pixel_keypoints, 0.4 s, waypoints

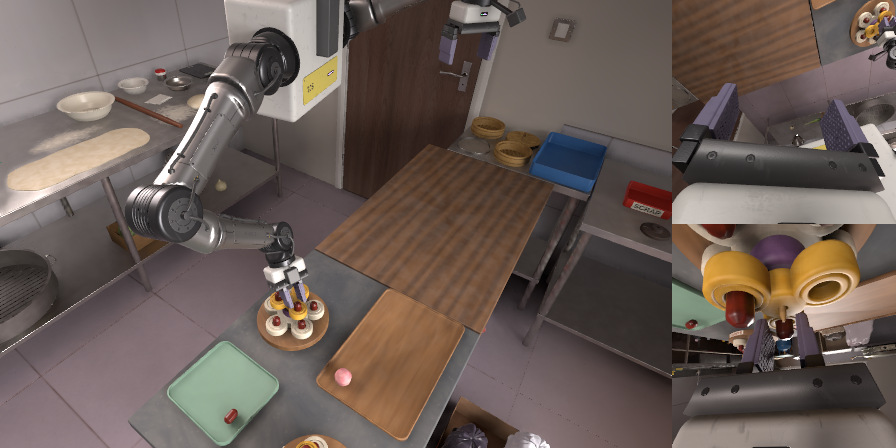R -108 194 1049, 27 93 24, 81 -35 46, 28. L 288 -376 897, -4 78 62, -92 22 -33, 94. Base. Camera 1740, 3 -77 -64

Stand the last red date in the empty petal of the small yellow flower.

R437552468441626451456615464 L642156500 B499500500
